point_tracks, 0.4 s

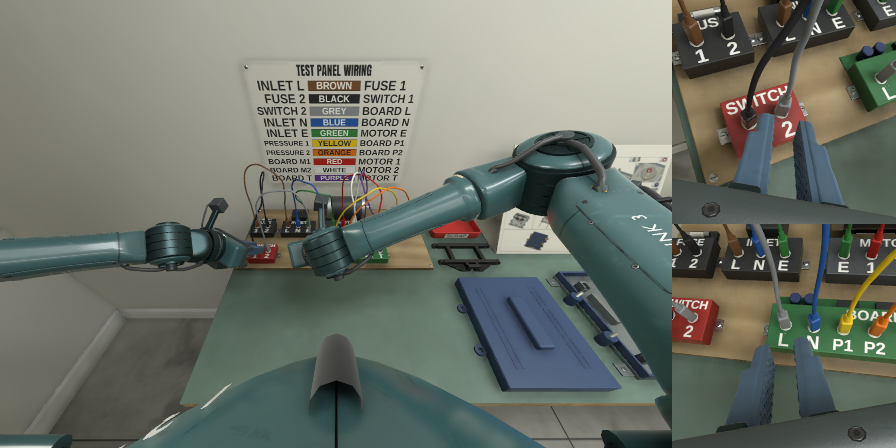R -52 55 526, -20 8 98, 95 -22 21, 17. L -204 60 566, 35 12 93, 86 37 -37, 17. Base. Head 0 43. Camera 513, 0 -73 -68
0: (319.3, 248.2, 0.408)
1: (305.0, 248.3, 0.522)
2: (320.2, 244.6, 0.529)
10: (213.8, 245.5, 0.455)
11: (259.4, 249.9, 0.559)
12: (248.9, 244.0, 0.573)
base: (0.000, 0.000, 0.000)
head: (0.001, 0.752)

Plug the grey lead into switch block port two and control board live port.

0: (332.1, 242.4, 0.359)
1: (316.7, 254.1, 0.471)
2: (332.4, 247.1, 0.479)
10: (194.1, 243.3, 0.390)
11: (244.7, 258.0, 0.494)
12: (234.3, 249.1, 0.508)
head: (0.000, 0.751)
